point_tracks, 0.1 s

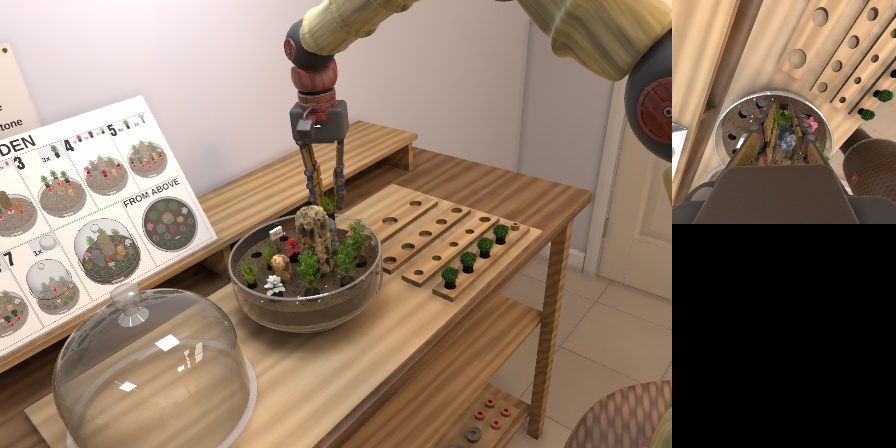R -13 -48 1014, 10 86 50, 98 2 -22, 25. Camera 644, -9 -86 -51
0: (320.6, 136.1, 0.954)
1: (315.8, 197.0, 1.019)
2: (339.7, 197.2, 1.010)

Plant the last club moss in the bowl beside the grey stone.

0: (320.8, 138.2, 0.955)
1: (317.6, 198.9, 1.020)
2: (338.1, 199.0, 1.011)
